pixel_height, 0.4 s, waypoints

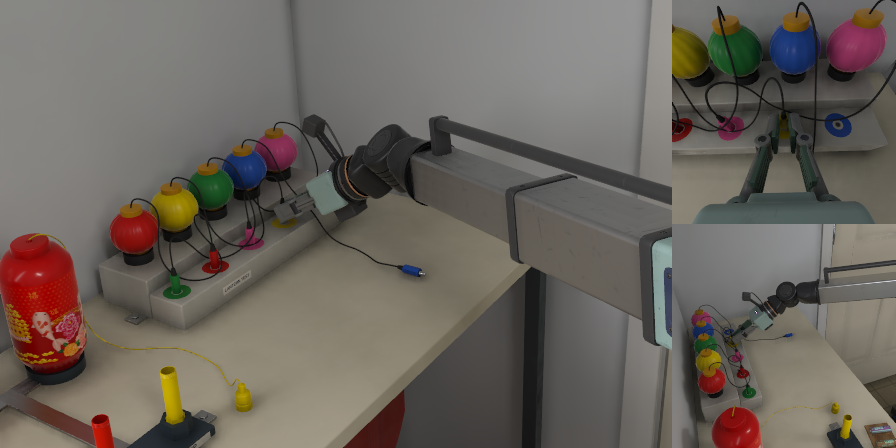R -110 667 1391, -70 52 49, 58 0 82, 11. Camera 733, -3 45 89, 100 6 0

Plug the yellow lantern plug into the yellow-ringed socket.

R289220046499500499489
